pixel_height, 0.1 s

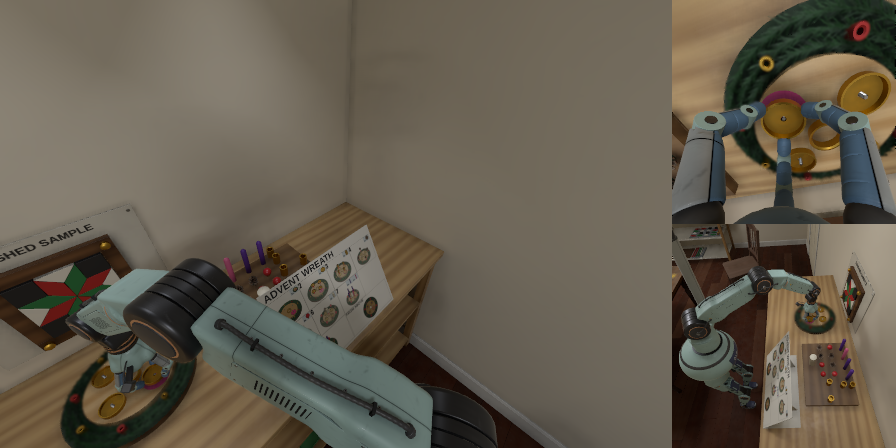R -484 716 304, 0 100 0, -100 0 2, 47, tips 0 -32 146, 27 15 146, -28 16 146. Base. Camera 782, 0 60 80, 100 0 0

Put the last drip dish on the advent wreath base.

R152372063500500500485t500512496i486492495m514492495
